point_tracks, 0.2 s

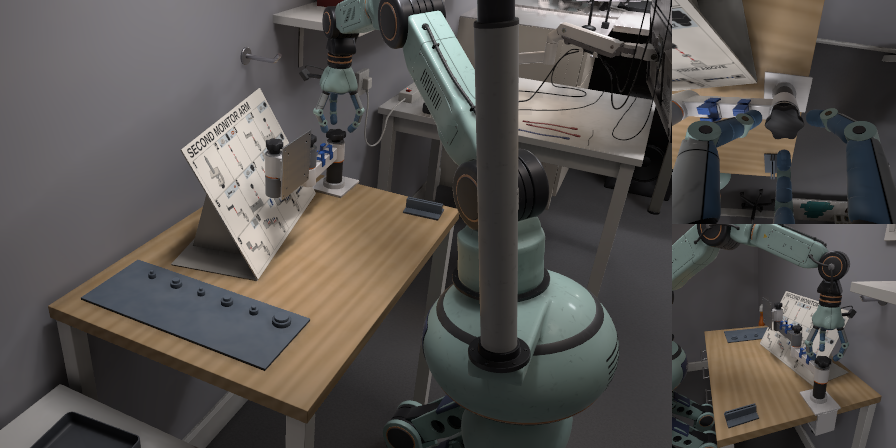R 1 -250 1657, -5 88 48, 76 -28 58, 58, tips 0 -37 147, 32 19 147, -32 19 147. Base. Camera 1529, 5 -88 -48
0: (337.9, 76.5, 1.599)
1: (323.6, 126.4, 1.634)
2: (347.3, 120.4, 1.679)
3: (0.000, -0.037, 0.147)
4: (0.032, 0.019, 0.147)
5: (-0.032, 0.019, 0.147)
base: (0.000, 0.000, 0.000)

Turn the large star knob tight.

0: (337.5, 80.6, 1.605)
1: (323.5, 130.4, 1.639)
2: (346.8, 124.3, 1.686)
3: (0.000, -0.037, 0.146)
5: (-0.032, 0.019, 0.146)
